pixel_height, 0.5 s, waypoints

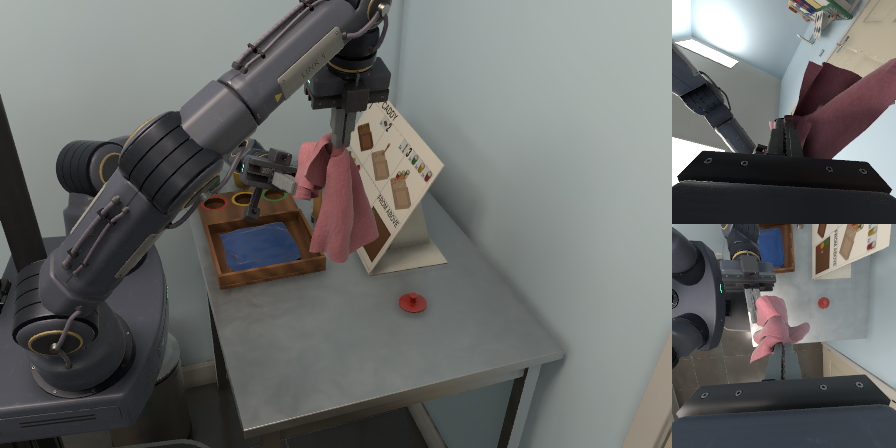R 16 430 865, -7 98 19, 95 0 31, 2. L -56 537 897, 42 -27 -87, 88 37 31, 2. Base. Camera 900, 1 56 83, 100 -2 0

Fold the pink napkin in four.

R336144463500500500502 L282174378488508542498 B500500500
